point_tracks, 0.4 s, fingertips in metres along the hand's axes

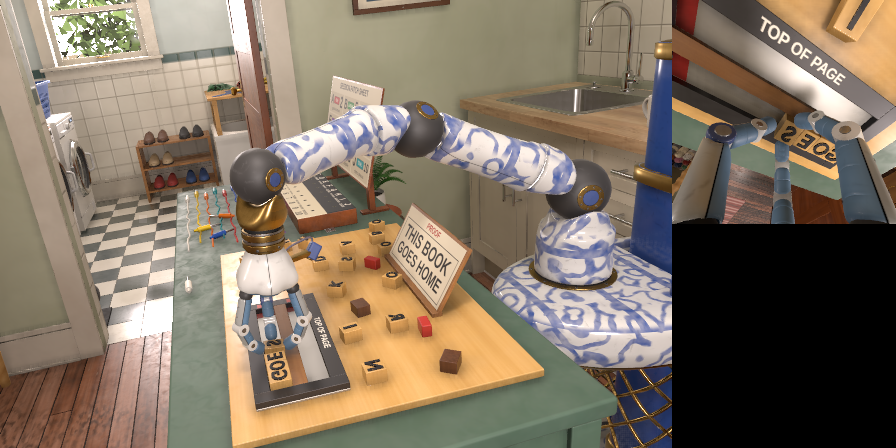R -94 172 813, 4 94 34, 24 32 -92, 27, tips 0 -19 145, 21 10 146, -21 9 146. Base. Camera 480, -11 -93 -35
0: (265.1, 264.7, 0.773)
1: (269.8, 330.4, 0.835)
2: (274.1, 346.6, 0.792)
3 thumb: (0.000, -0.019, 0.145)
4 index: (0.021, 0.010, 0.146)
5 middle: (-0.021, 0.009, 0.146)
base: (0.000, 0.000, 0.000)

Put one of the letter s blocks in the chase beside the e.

0: (258.2, 269.1, 0.772)
1: (269.8, 336.0, 0.828)
2: (272.8, 347.2, 0.799)
4 index: (0.015, 0.009, 0.144)
5 middle: (-0.015, 0.008, 0.144)
